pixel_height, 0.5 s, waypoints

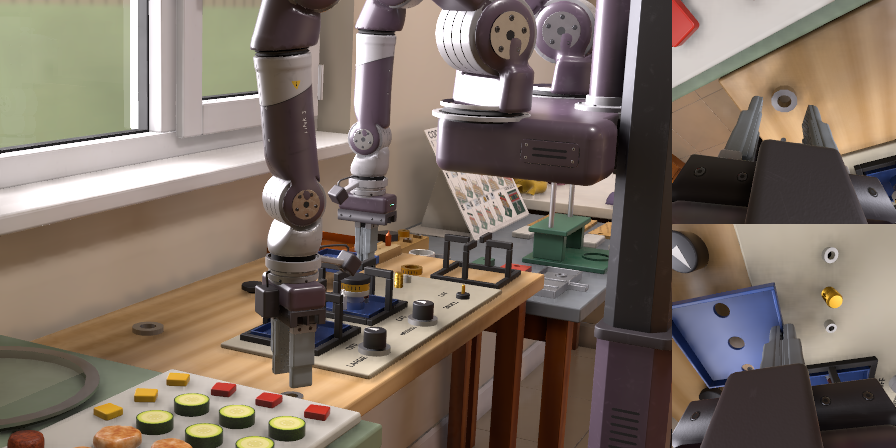R 68 458 1878, 0 100 0, 88 0 -47, 2. L -42 467 1304, 1 100 0, -43 0 90, 45. Base. Camera 514, 1 21 98, 100 -3 0

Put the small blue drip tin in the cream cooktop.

R420260062500501500498 L291369047 B500500500
